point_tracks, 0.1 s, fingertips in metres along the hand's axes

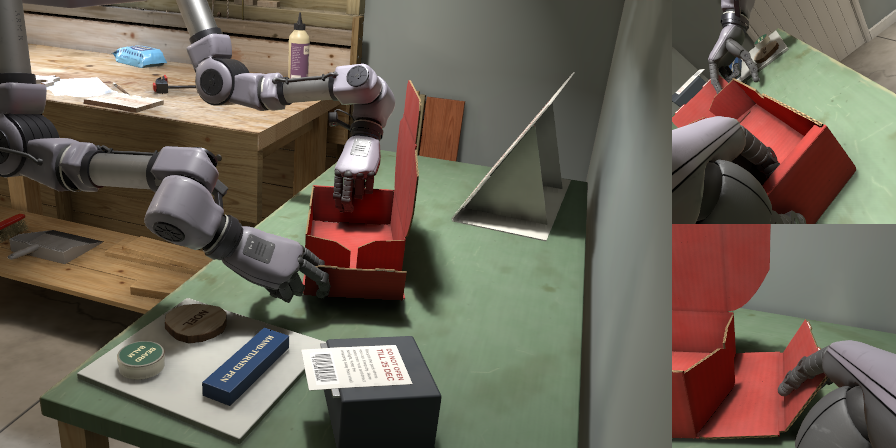R -64 91 1012, 24 59 77, 95 4 -32, 66, tips 15 12 124, 25 94 125, 5 91 127, -11 40 66, -27 38 59. L 21 -35 1301, -4 92 38, 30 -35 88, 3, tips 17 -35 123, 21 -56 122, 5 -52 119, -12 -44 55, -28 -40 51. Base. Camera 515, 5 -92 -39
0: (268.6, 237.1, 0.920)
1: (267.5, 280.4, 1.026)
2: (319.4, 284.1, 0.998)
3 thumb: (0.015, 0.012, 0.124)
4 index: (0.025, 0.094, 0.125)
5 middle: (0.005, 0.091, 0.127)
6 ring: (-0.011, 0.040, 0.066)
7 little: (-0.027, 0.038, 0.059)
10: (348.9, 146.7, 1.255)
11: (347.4, 203.5, 1.311)
12: (344.0, 207.4, 1.290)
13 thumb: (0.017, -0.035, 0.123)
14 index: (0.021, -0.056, 0.122)
15 middle: (0.005, -0.052, 0.119)
16 ring: (-0.012, -0.044, 0.055)
17 little: (-0.028, -0.040, 0.051)
base: (0.000, 0.000, 0.000)

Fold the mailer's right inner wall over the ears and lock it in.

0: (258.5, 226.8, 0.930)
1: (272.9, 268.9, 1.036)
2: (316.1, 269.0, 1.003)
4 index: (0.024, 0.083, 0.126)
5 middle: (0.005, 0.082, 0.126)
6 ring: (-0.011, 0.040, 0.065)
10: (346.7, 151.3, 1.257)
11: (344.2, 208.4, 1.311)
12: (341.2, 211.7, 1.293)
13 thumb: (0.021, -0.071, 0.104)
14 index: (0.020, -0.048, 0.119)
15 middle: (0.005, -0.051, 0.118)
16 ring: (-0.012, -0.043, 0.056)
17 little: (-0.027, -0.039, 0.052)
base: (0.000, 0.000, -0.001)
